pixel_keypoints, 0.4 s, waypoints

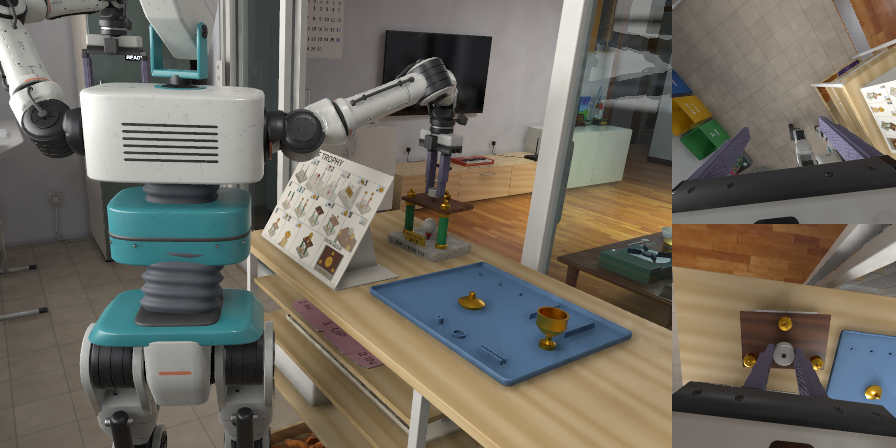R 281 -95 1580, -5 95 32, 51 30 -81, 36. L -578 -328 1487, -5 95 32, 99 1 12, 128. Base. Camera 567, 5 -95 -32

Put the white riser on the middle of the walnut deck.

R601395503591454501602460506 L280245500 B500500500
